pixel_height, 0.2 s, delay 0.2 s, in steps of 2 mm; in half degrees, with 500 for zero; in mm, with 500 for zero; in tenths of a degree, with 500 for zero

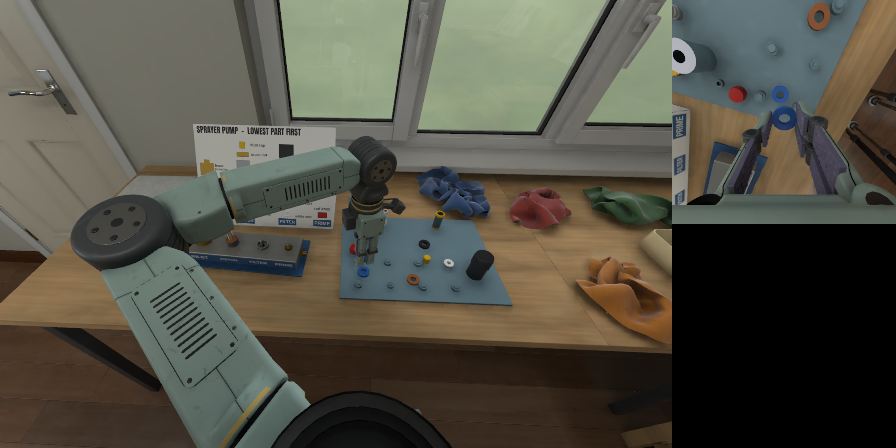R 62 486 409, 1 100 0, 27 0 -96, 29. Base. Camera 1319, 0 69 72, 100 0 0

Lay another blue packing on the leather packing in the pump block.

R318238426500500501490 B500500500
